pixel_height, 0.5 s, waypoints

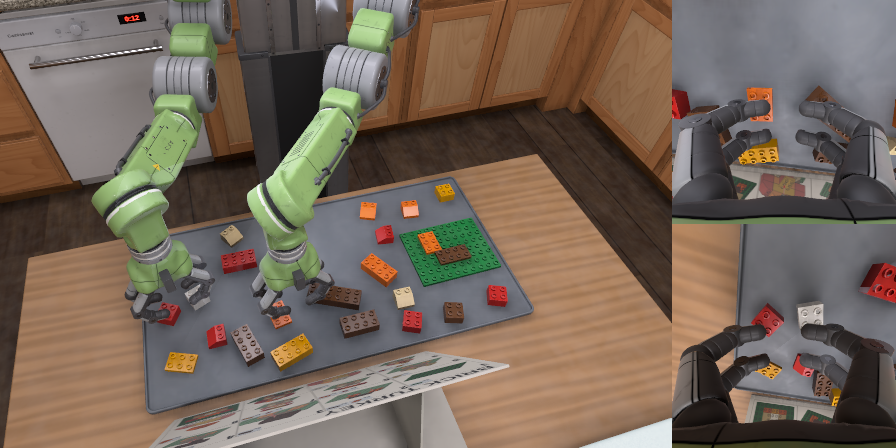R -271 753 462, 0 100 1, 85 -1 52, 34, tips 19 -25 131, 18 25 130, -18 25 131, -18 -24 131. L -72 770 476, 1 100 1, 90 -1 44, 27, tips 18 22 130, 18 -22 130, -18 -21 131, -18 21 131. Base. Camera 806, 0 76 65, 100 0 0

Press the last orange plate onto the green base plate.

R158305054500498501501t500500500i500500500m500500500r500500500 L276305036499500501501i500500500m500500499r500500499 B500500500
